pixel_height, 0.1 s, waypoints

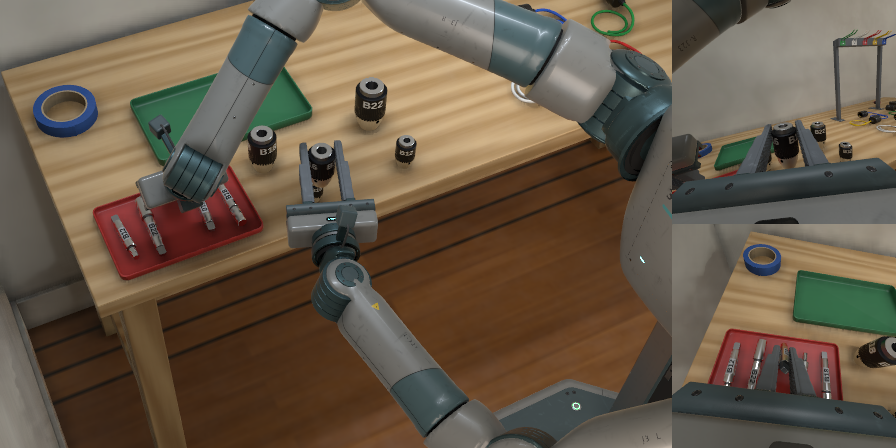R -237 1191 1022, -27 80 54, 89 -1 45, 16. L 10 1068 1002, -12 -2 99, 99 0 12, 42. Camera 1242, 2 78 63, 100 -3 0

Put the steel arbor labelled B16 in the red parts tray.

R176210022500500500495 L320150177500500500490
